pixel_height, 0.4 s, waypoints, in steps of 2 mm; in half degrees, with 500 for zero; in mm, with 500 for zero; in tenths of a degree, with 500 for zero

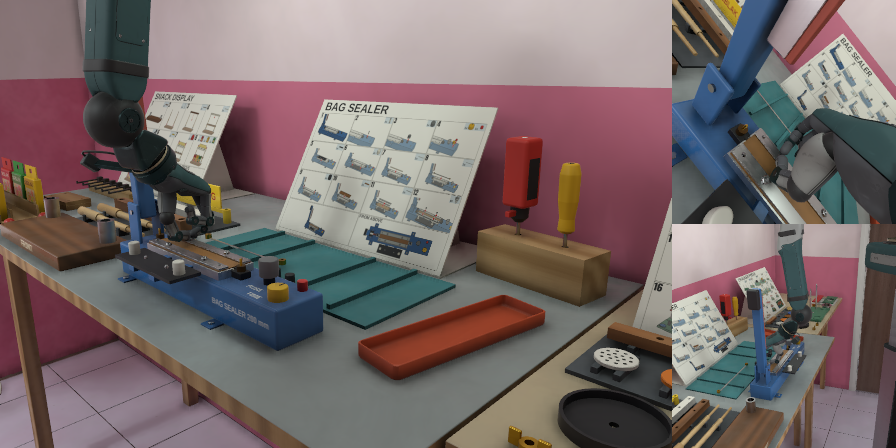R -231 269 888, 6 100 1, 56 -4 83, 0, tips 18 36 106, 19 55 108, 6 44 65. Base. Camera 1138, 0 26 96, 100 1 0

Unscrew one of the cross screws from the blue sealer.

R191241434500500500503t500497500i500505500m500501502 B500500500
